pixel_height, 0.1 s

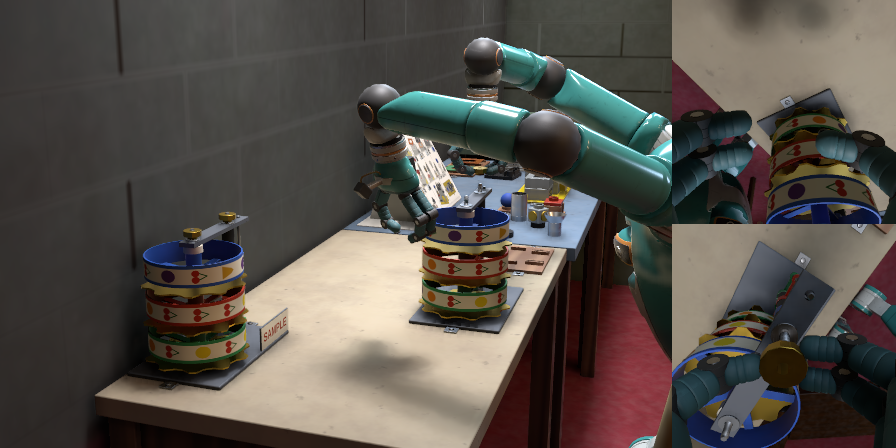R 285 344 1758, 1 100 1, 98 -1 21, 21, tips 0 -21 130, 12 18 130, -12 16 130. L 118 393 1478, 21 96 16, -58 0 81, 41, tips 0 29 130, 12 -28 131, -12 -28 131. Base. Camera 597, 0 24 97, 100 1 0

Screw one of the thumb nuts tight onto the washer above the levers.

R479177248503500499485t500505498i500495498m500497499 L406235204500500500501t500500500i500500500m500499500 B500500500
